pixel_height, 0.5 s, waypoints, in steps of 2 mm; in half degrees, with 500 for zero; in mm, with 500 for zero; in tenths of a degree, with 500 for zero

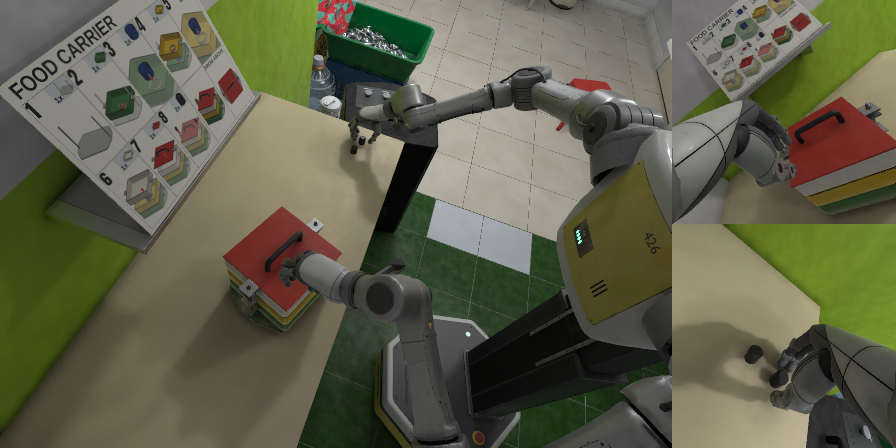R 230 974 1006, 1 100 0, -94 1 33, 39, tips 14 23 134, 25 78 136, 7 78 135, -11 78 132. L 37 744 343, -26 95 15, 82 30 -48, 29, tips 15 -28 134, 25 -73 135, 7 -73 136, -11 -74 131. Base. Camera 1817, 11 83 54, 99 -14 0

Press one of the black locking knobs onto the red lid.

R362137421499500501489t501505500i500495500m500495500r500494500 L304279537500500500499t500499500i500500500m500500500r500500500 B500500500
